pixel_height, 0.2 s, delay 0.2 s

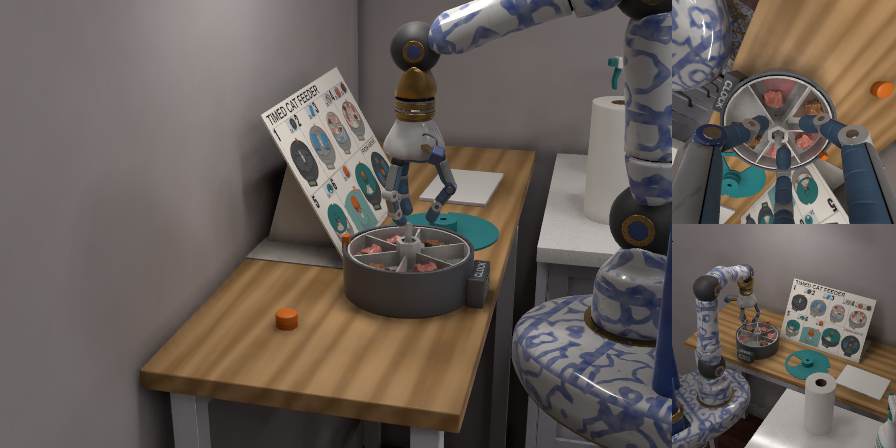R 110 487 1328, 0 100 -1, -97 0 24, 38, tips 0 -27 146, 24 14 146, -24 13 146. Base. Camera 641, -1 36 93, 100 2 0

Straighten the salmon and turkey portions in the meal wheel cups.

R420222141500533500499t500500500i500500501m500500500 B500500500
